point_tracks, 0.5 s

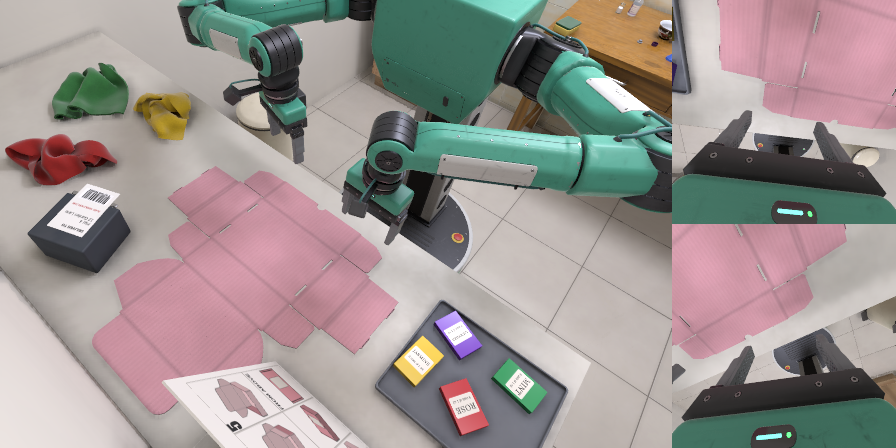R -104 -170 892, -1 60 80, -54 -67 51, 92. L 61 -4 801, -11 56 82, -77 -57 29, 92. Base. Camera 737, 6 -61 -79
0: (280.1, 93.7, 0.797)
1: (298.7, 157.9, 0.864)
2: (273.3, 127.1, 0.921)
10: (379.9, 179.9, 0.703)
11: (344.4, 204.4, 0.818)
12: (391.2, 238.4, 0.785)
base: (0.000, 0.000, 0.000)

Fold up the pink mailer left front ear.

0: (253.9, 114.0, 0.752)
1: (258.9, 185.2, 0.805)
2: (277.8, 148.4, 0.876)
10: (380.0, 180.0, 0.704)
11: (344.5, 204.5, 0.818)
12: (391.2, 238.4, 0.785)
base: (0.000, 0.000, 0.001)
